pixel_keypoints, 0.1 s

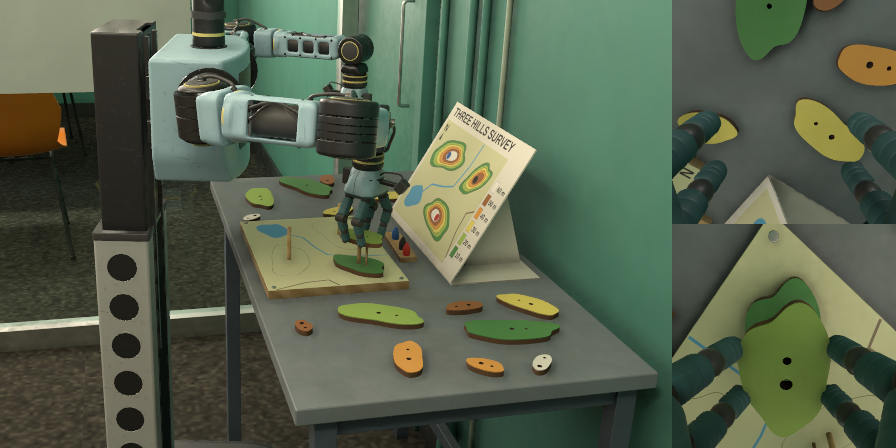R 53 18 1757, -5 94 34, -59 25 -77, 49, tips 19 -32 130, 19 33 131, -19 32 131, -19 -30 131. L 40 -198 2194, -3 94 34, 64 -24 73, 79, tips 19 47 131, 19 -47 131, -19 -47 131, -19 48 131. Base. Camera 1521, 3 -94 -34

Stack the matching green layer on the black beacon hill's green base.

R530426501535510498518521504t499527492i500456481m500458481r501541481 L517302500527371499503381501t500500500i500500500m500500500r500500500 B500500500
